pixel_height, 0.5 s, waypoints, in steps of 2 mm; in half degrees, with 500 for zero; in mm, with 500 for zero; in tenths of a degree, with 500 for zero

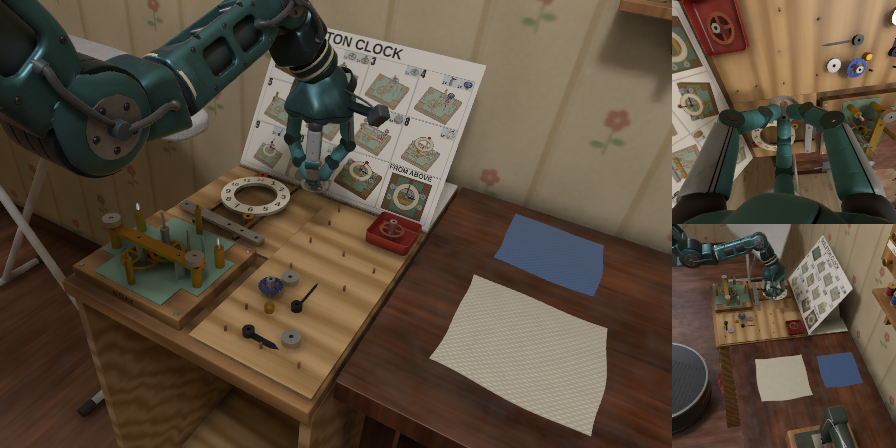R 3 368 638, 0 100 0, -91 0 -41, 8, tips 0 -13 152, 11 6 152, -10 6 152. Base. Camera 1263, 5 58 81, 100 -9 0

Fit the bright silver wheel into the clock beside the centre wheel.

R238180448500500500492t500503499i494496497m505496497 B500500500
